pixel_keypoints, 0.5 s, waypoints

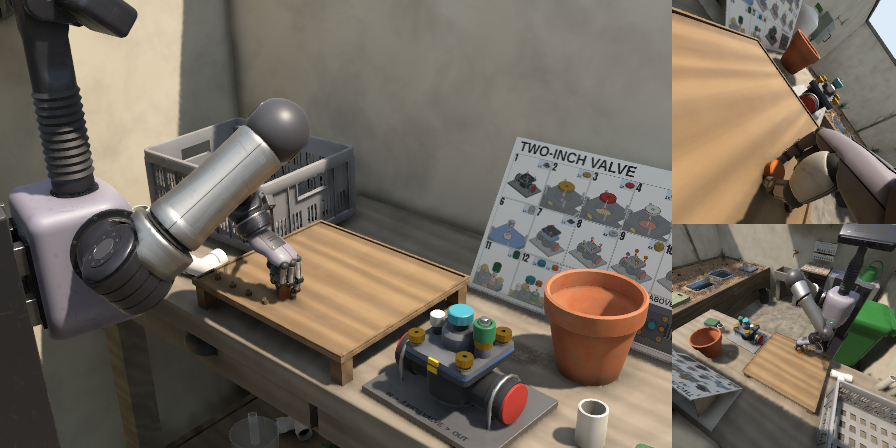R -89 117 1414, 4 91 42, 78 23 -58, 10, tips 13 23 104, 13 55 105, 6 37 54, -8 34 49. Base. Camera 768, -4 -91 -42

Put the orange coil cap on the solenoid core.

R445489494445579492453583496t502515496i502485496m500501499r500501499
